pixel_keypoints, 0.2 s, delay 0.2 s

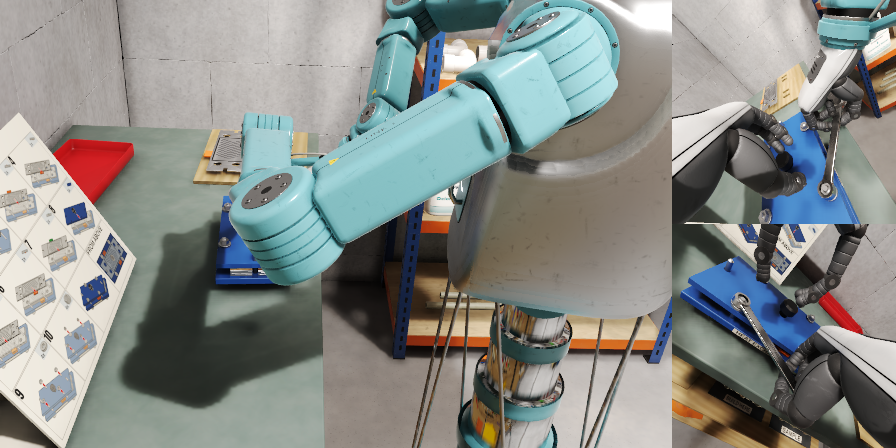R -36 -1 1220, -5 87 49, -100 -8 5, 0, tips 18 39 106, 19 51 107, 7 44 68. L -104 -29 1120, 1 78 62, 26 60 -76, 39, tips 15 -20 124, 24 -74 125, 6 -73 125. Base. Camera 635, 5 -87 -49

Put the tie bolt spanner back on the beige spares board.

R482408500486499500472497500t500503499i500498499m500500500 L442400486462503492435481483t500500499i500500500m499500500 B500500500
